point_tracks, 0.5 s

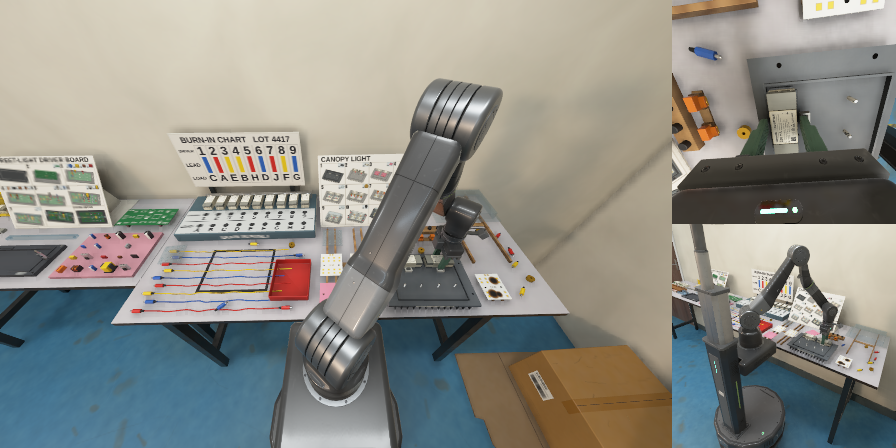R 367 126 797, 1 70 71, 0 71 -70, 45. Base. Head 0 45. Camera 709, 0 -71 -71
0: (450.2, 236.2, 0.712)
1: (435.2, 251.2, 0.820)
2: (441.1, 266.2, 0.774)
base: (0.000, 0.000, 0.000)
head: (-0.001, 0.784)

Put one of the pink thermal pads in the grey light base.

0: (445.6, 222.0, 0.696)
1: (433.6, 238.3, 0.807)
2: (433.9, 254.9, 0.756)
